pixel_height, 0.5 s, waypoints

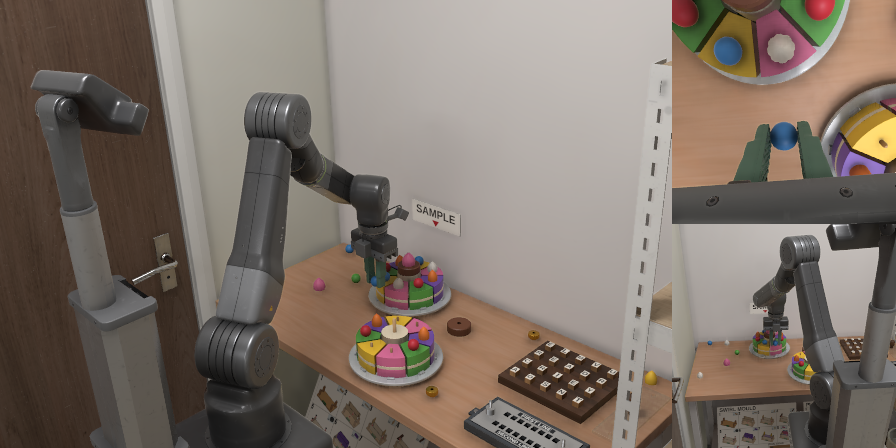R 36 887 1621, 0 100 0, 66 0 -75, 24. Base. Camera 999, -3 41 91, 100 7 0

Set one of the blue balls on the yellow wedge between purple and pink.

R394296119499500500476
